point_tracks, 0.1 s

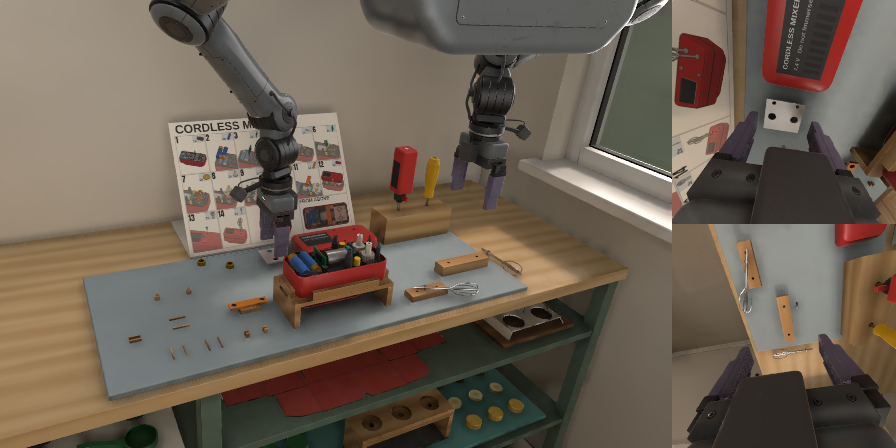R 287 -64 1181, -8 89 44, -46 -42 78, 94. L -136 40 1226, -8 90 43, 46 42 -78, 72. Base. Camera 642, 7 -89 -44
0: (483.3, 137.4, 1.129)
1: (490.6, 203.3, 1.137)
2: (455.1, 182.5, 1.226)
10: (273.8, 190.4, 1.174)
11: (280.3, 251.0, 1.190)
12: (264.6, 232.1, 1.263)
base: (0.000, 0.000, 0.000)

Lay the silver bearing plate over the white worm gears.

0: (483.2, 137.3, 1.129)
1: (490.6, 203.1, 1.137)
2: (455.2, 182.4, 1.226)
10: (273.8, 191.2, 1.175)
11: (280.3, 251.8, 1.191)
12: (264.6, 232.9, 1.263)
